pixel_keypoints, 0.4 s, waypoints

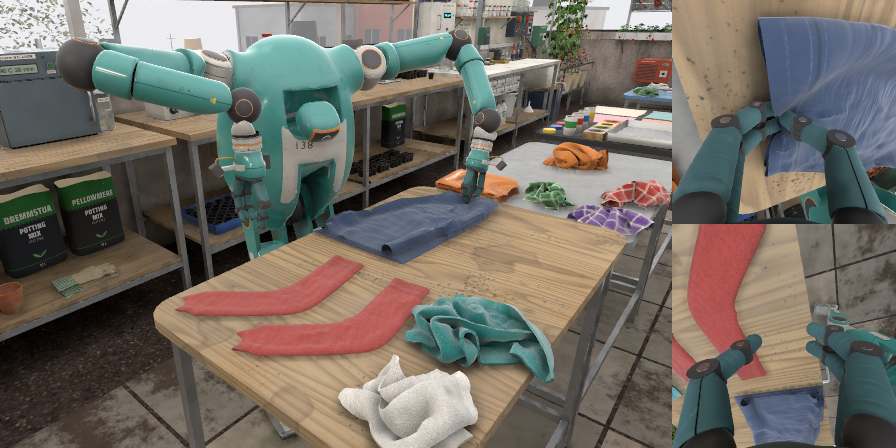R -175 -14 1033, 4 94 34, -59 -26 77, 49, tips 0 -34 146, 12 33 147, -12 33 147. L 391 -71 1419, -21 97 13, -62 -3 -79, 0, tips 0 4 141, 12 -8 145, -12 -9 145. Base. Camera 1317, -1 -92 -39

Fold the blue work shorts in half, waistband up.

R413408500427496498410483502t500500500i500500500m500500500 L640402499629461500631462500t500487492i500514494m500515493 B500500500
